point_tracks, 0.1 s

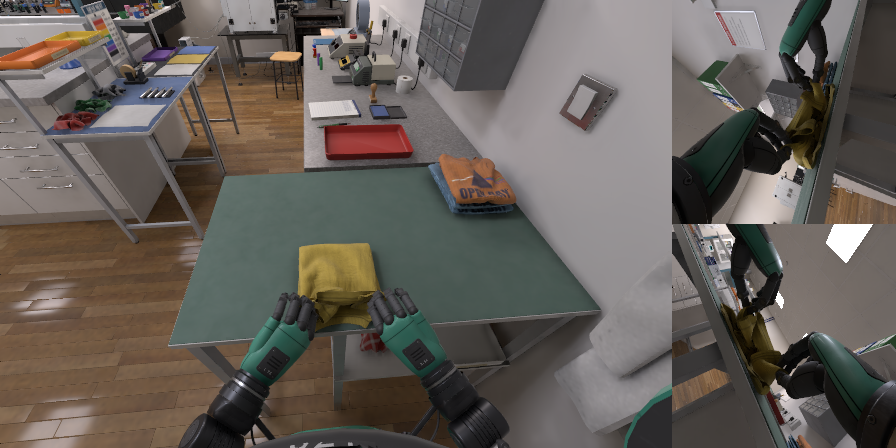R 85 155 516, -19 -37 91, -63 -67 -40, 0, tips 16 43 122, 21 59 125, 5 58 126, -12 53 122, -28 55 109. L -66 160 506, 5 -37 93, -71 64 29, 0, tips 16 -45 121, 22 -57 125, 4 -56 124, -13 -53 121, -28 -55 109. Base. Head -5 45. Camera 1428, 0 -69 -72
0: (406.4, 355.2, 0.407)
1: (382.4, 307.0, 0.520)
2: (376.5, 301.2, 0.512)
3: (0.016, 0.043, 0.122)
4: (0.021, 0.059, 0.125)
5: (0.005, 0.058, 0.126)
6: (-0.012, 0.053, 0.122)
7: (-0.028, 0.055, 0.109)
10: (285.1, 363.4, 0.394)
11: (295.9, 311.7, 0.509)
12: (303.0, 305.8, 0.503)
13: (0.016, -0.045, 0.121)
14: (0.022, -0.057, 0.125)
15: (0.004, -0.056, 0.124)
16: (-0.013, -0.053, 0.121)
17: (-0.028, -0.055, 0.109)
base: (0.000, 0.000, 0.000)
head: (-0.086, 0.784)

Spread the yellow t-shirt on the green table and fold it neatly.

0: (408.1, 363.0, 0.405)
1: (383.8, 311.4, 0.517)
2: (377.9, 305.9, 0.509)
3: (0.018, 0.059, 0.115)
4: (0.020, 0.047, 0.121)
5: (0.005, 0.052, 0.123)
6: (-0.012, 0.054, 0.122)
10: (284.7, 370.8, 0.391)
11: (295.6, 316.2, 0.505)
12: (302.8, 310.4, 0.499)
13: (0.017, -0.057, 0.116)
14: (0.020, -0.046, 0.121)
15: (0.005, -0.053, 0.123)
head: (-0.087, 0.784)
